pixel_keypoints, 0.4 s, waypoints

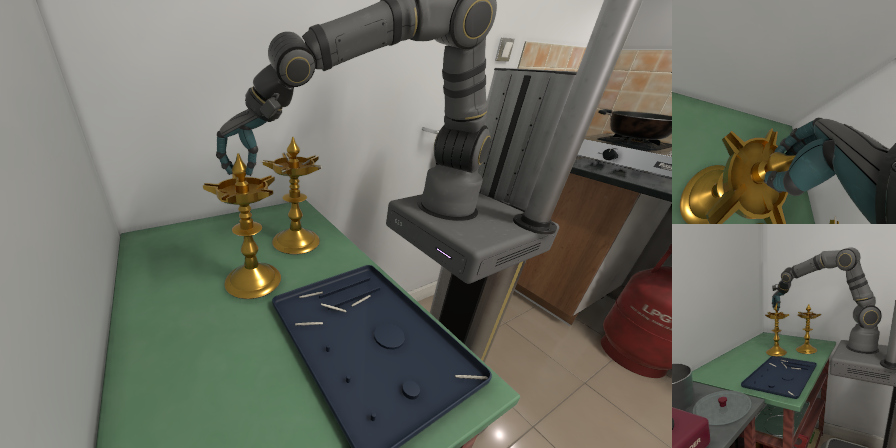R -185 -106 583, -4 88 47, -98 -12 15, 23, tips 13 21 104, 18 56 105, 3 57 105. Base. Camera 467, 4 -88 -48

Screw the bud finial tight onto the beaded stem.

R395318498408419493397415503t501516496i499491497m500494498 B500500500
